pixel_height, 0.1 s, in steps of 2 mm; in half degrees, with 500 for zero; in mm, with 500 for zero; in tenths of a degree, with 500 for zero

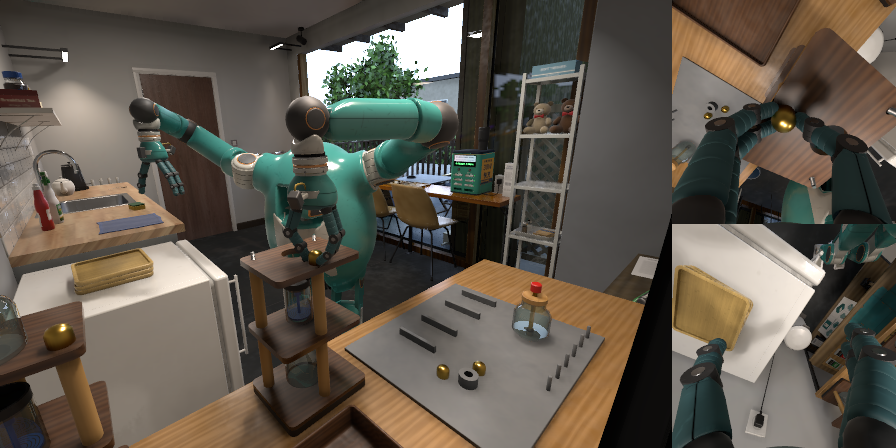R -558 157 1002, -1 100 0, 95 1 -31, 126, tips 0 -75 146, 12 74 147, -12 74 147. L -48 218 553, -1 100 0, -94 -1 33, 16, tips 0 19 145, 12 -14 146, -12 -14 146. Base. Camera 1315, -1 28 96, 100 5 0

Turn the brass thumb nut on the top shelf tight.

R159189579 L315253549500501500485t500477489i500514494m500516493 B500500500
